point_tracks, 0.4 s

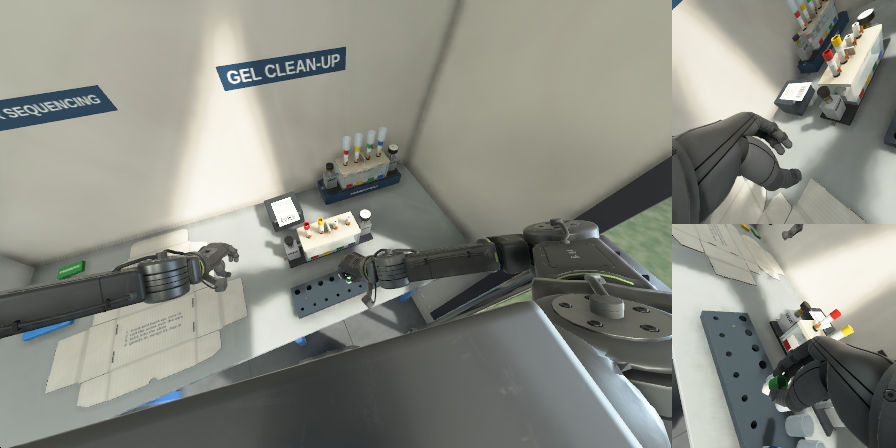R 39 157 663, 0 56 83, -79 -50 34, 12, tips 13 26 104, 20 50 106, 6 51 105, -8 34 51, -18 33 46. L -277 111 588, 0 55 83, -6 83 -55, 28, tips 13 -19 105, 20 -60 106, 5 -60 105, -8 -34 55, -18 -33 50. Base. Head -14 56. Camera 1533, 0 -56 -83
0: (350.3, 259.0, 0.563)
1: (352.6, 279.3, 0.657)
2: (343.8, 272.9, 0.668)
3: (0.013, 0.026, 0.104)
4: (0.020, 0.050, 0.106)
5: (0.006, 0.051, 0.105)
6: (-0.008, 0.034, 0.051)
7: (-0.018, 0.033, 0.046)
10: (207.7, 243.4, 0.488)
11: (226.4, 274.0, 0.574)
12: (232.3, 256.9, 0.601)
13: (0.013, -0.019, 0.105)
14: (0.020, -0.060, 0.106)
15: (0.005, -0.060, 0.105)
16: (-0.008, -0.034, 0.055)
17: (-0.018, -0.033, 0.050)
base: (0.000, 0.000, 0.000)
head: (-0.244, 0.978)

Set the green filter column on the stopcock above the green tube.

0: (342.5, 218.0, 0.567)
1: (344.0, 243.2, 0.663)
2: (339.1, 239.2, 0.671)
3: (0.013, 0.035, 0.102)
4: (0.020, 0.045, 0.104)
5: (0.005, 0.047, 0.104)
6: (-0.009, 0.035, 0.048)
7: (-0.018, 0.034, 0.043)
10: (207.7, 243.2, 0.488)
11: (226.4, 273.9, 0.575)
12: (232.3, 256.8, 0.601)
14: (0.020, -0.060, 0.105)
